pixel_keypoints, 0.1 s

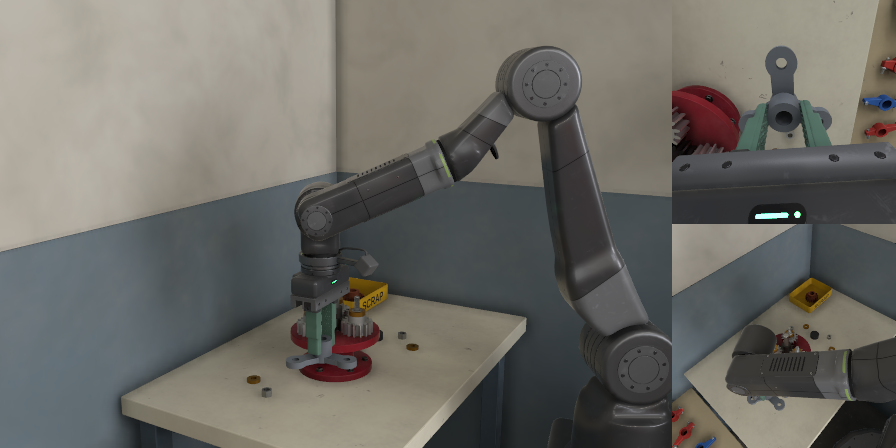R -24 193 1137, 0 98 21, -48 19 -86, 34. Base. Camera 1347, -1 -98 -21

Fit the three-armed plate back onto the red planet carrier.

R485522499492624496478635503
